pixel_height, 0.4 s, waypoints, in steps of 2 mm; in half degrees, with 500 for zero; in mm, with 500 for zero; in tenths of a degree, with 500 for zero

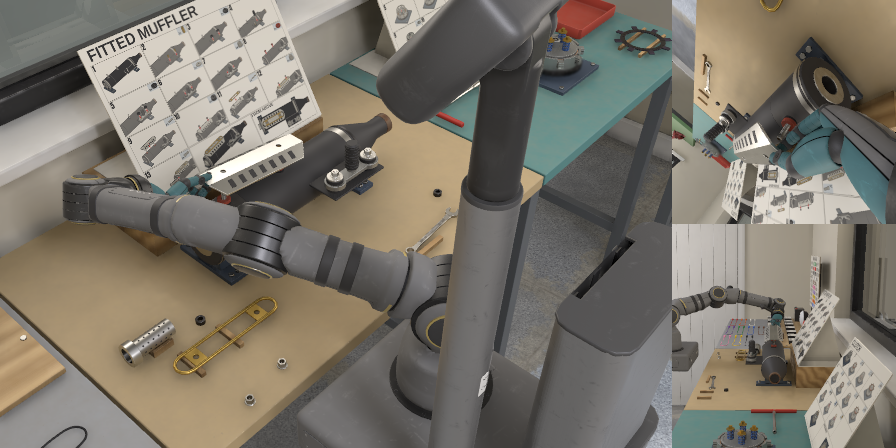R -214 825 1061, 71 -21 68, 14 98 15, 0, tips 14 38 103, 14 47 103, 6 38 53. Base. Camera 1828, 0 66 75, 100 0 0

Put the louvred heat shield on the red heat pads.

R205180499500500500500t506534476i506473483m500500500 B500500500
